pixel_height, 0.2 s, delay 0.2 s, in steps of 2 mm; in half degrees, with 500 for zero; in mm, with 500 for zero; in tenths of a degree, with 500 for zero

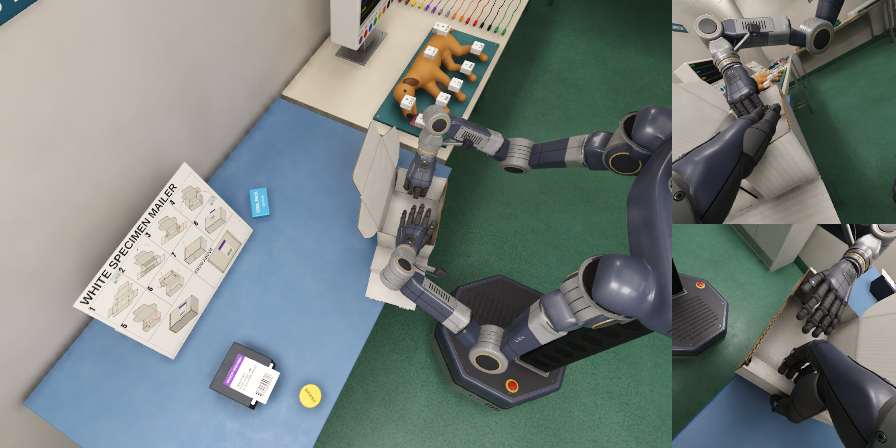R 271 1085 734, 7 97 22, -29 23 -93, 32, tips 15 25 124, 21 71 125, 4 72 125, -12 69 122, -28 71 109. L 246 1109 548, 26 92 29, -24 35 -90, 28, tips 50 -106 74, 27 -143 97, 4 -154 102, -18 -145 97, -40 -123 85. Base. Camera 1923, 0 88 48, 100 0 0

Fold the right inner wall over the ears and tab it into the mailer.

R421184417490501504485t500509499i499492499m500495499r500497499l500496500 L418242406500500500501t499500501i500500500r500500500l500501500 B500500500
